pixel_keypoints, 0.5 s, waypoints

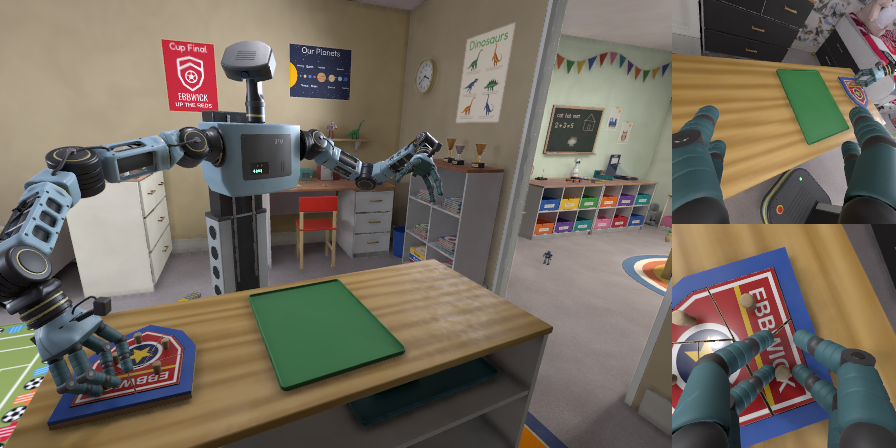R -381 259 534, 47 84 27, 3 29 -96, 16, tips 19 -17 131, 19 16 131, -19 16 131, -19 -16 130. L 258 -120 986, -27 74 -62, -88 -45 -14, 112, tips 19 66 131, 19 -66 131, -19 -66 131, -19 66 131. Base. Camera 1241, 3 -95 -30

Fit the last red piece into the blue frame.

R224639497283705506265735488t500496500i500505500m500507500r500492501 L585406500563427500599456500 B500500500
